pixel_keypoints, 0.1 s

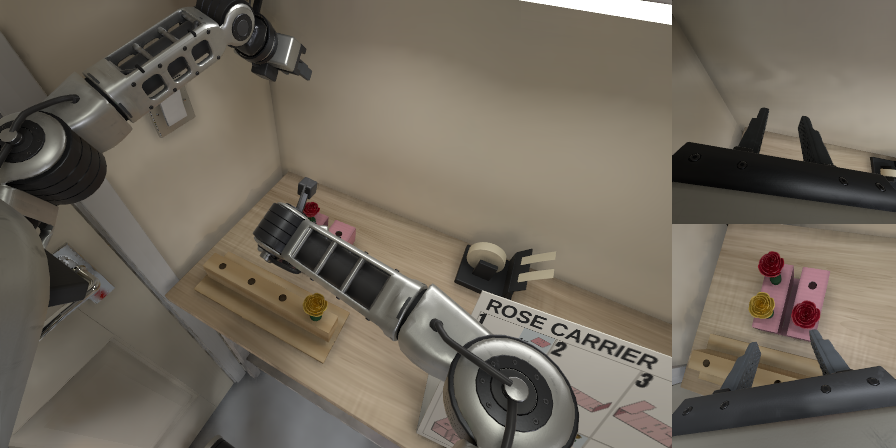R -68 41 614, 1 15 99, 100 5 -2, 65. L -81 -310 629, 35 -10 93, 88 37 -29, 40. Camera 655, 2 -64 -77

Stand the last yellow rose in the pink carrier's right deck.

R464560440450561452494564452 L426231500
